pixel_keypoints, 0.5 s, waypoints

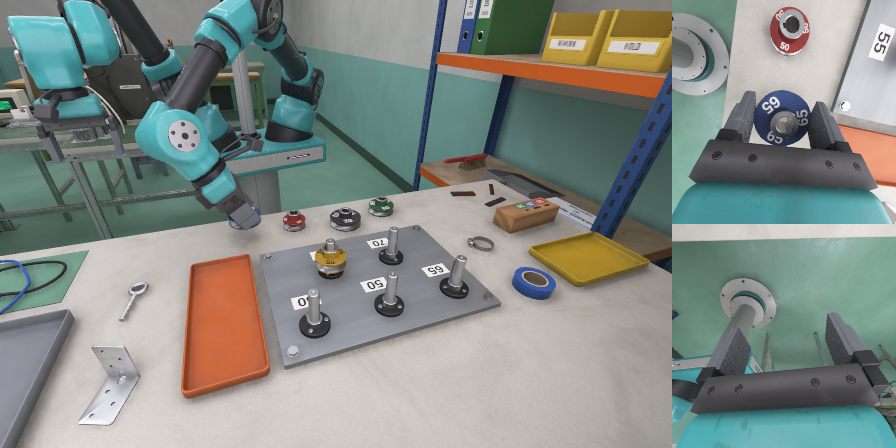R -502 -149 647, 0 85 52, -88 25 -41, 94. L -183 -25 650, 46 64 62, 39 48 -79, 64. Camera 380, 0 -85 -52

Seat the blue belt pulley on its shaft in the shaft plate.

R228295500 L414382428449480393457452400
